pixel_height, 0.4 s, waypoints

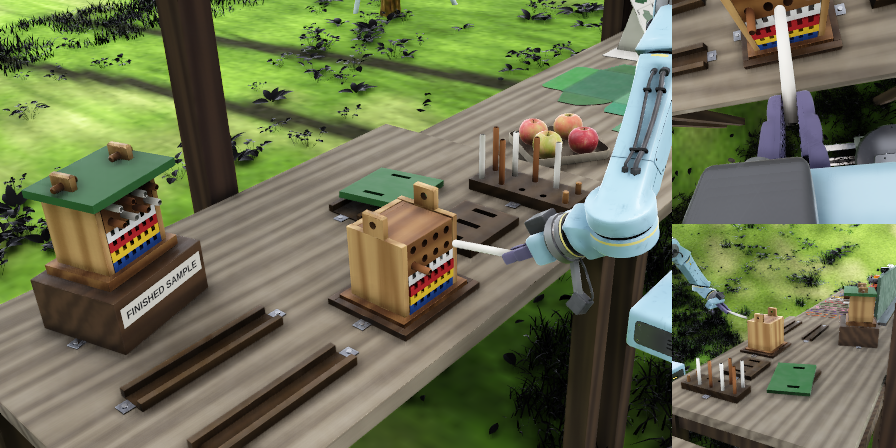R 214 610 1004, -58 58 57, 70 0 71, 11. Base. Camera 771, -4 47 88, 100 8 0

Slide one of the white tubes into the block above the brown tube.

R492280139513499513497 B500500500
